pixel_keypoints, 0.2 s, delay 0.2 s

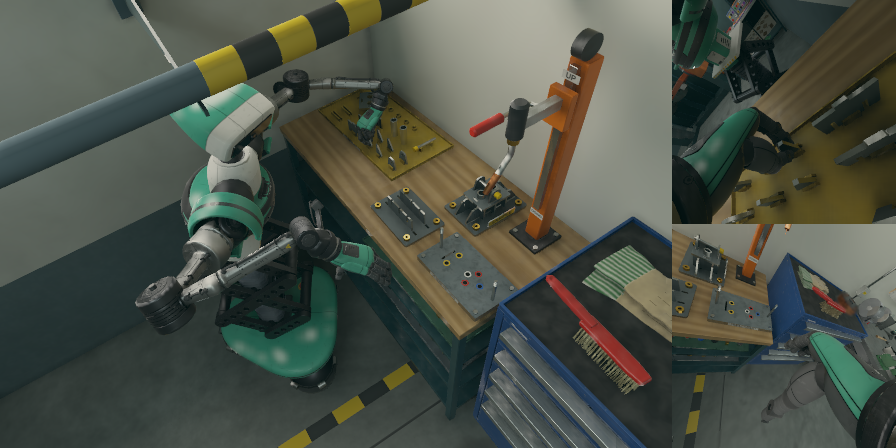R 64 122 1125, 15 64 76, 99 -9 -12, 96, tips 15 -12 123, 21 106 124, 4 106 125, -13 107 122, -28 104 102. L 128 -329 1804, 20 70 69, 85 -47 23, 1, tips 15 -38 124, 23 -54 126, 6 -54 125, -10 -42 56, -22 -42 51. Base. Camera 1217, -15 -64 -76

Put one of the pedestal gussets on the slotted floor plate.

R519529500 L525319471533359472530360473t502481492i498512495m499510495r500500500l501500501 B500500500
